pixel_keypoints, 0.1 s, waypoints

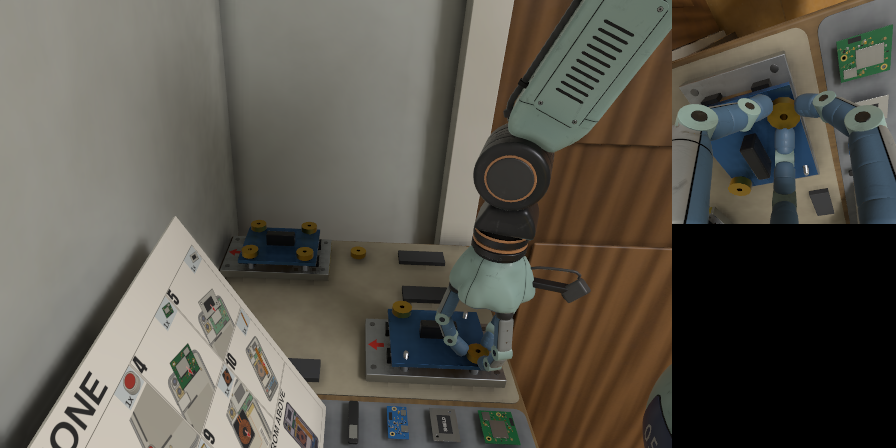R 180 157 662, -1 86 50, -76 32 -57, 22, tips 0 -19 146, 17 9 146, -16 10 146. Base. Camera 519, 2 -86 -50

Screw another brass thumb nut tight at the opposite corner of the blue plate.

R656566503651685480629679525t500508497i485494493m512490493 B500500500
